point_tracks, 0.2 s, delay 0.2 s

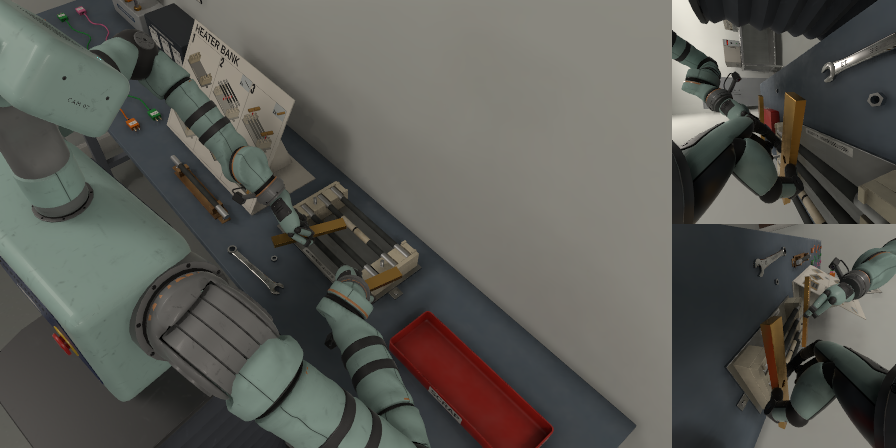R 59 123 1101, 57 25 78, -48 -67 56, 11, tips 15 23 91, 14 54 92, 6 38 53. L -52 19 1191, 62 33 71, -31 -73 61, 11, tips 15 -23 91, 15 -55 92, 5 -38 53. Base. Camera 1011, -1 -64 -77
0: (329.9, 275.2, 1.007)
1: (369.3, 291.6, 1.093)
2: (361.3, 280.1, 1.110)
3: (0.015, 0.023, 0.091)
4: (0.014, 0.054, 0.092)
5: (0.006, 0.038, 0.053)
10: (271.0, 212.4, 1.105)
11: (308.5, 226.4, 1.200)
12: (312.7, 237.2, 1.181)
13: (0.015, -0.023, 0.091)
14: (0.015, -0.055, 0.092)
15: (0.005, -0.038, 0.053)
base: (0.000, 0.000, 0.000)

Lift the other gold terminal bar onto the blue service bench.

0: (307.5, 302.1, 0.978)
1: (350.3, 320.2, 1.059)
2: (346.6, 311.5, 1.071)
3: (0.015, 0.034, 0.086)
4: (0.017, 0.043, 0.086)
10: (263.2, 238.9, 1.064)
11: (306.1, 261.3, 1.143)
12: (306.2, 269.5, 1.130)
13: (0.015, -0.033, 0.086)
14: (0.017, -0.044, 0.087)
